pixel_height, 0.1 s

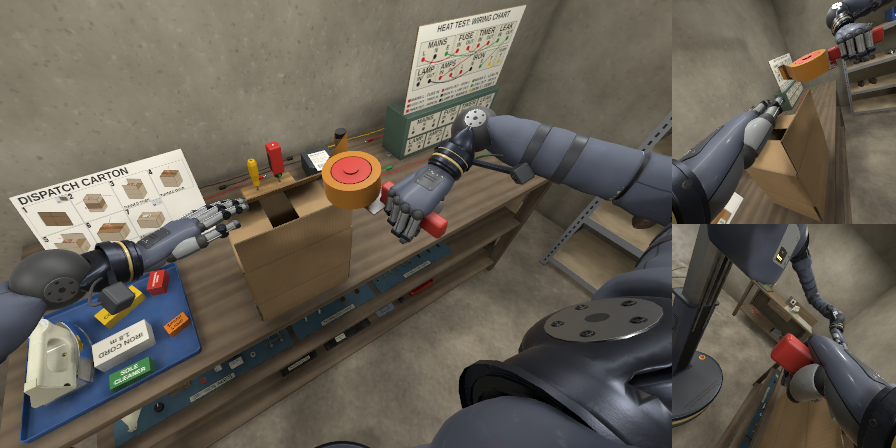R 120 411 325, -24 95 -22, -70 -32 -64, 0, tips 17 58 103, 20 35 75, 5 33 75, -7 25 71, -18 27 73. L -201 436 310, 45 87 21, -40 40 -82, 30, tips 55 -104 75, 27 -143 97, 4 -153 102, -18 -145 97, -40 -123 85. Base. Head -28 48. Camera 781, 0 74 67, 100 0 0

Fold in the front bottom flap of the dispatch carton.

R404243372502500501500t505522480i499499495m500499498r499500497l503499491 L222258346500500500499t500500500i500500500m500500500r500500500l500500500 B544502550
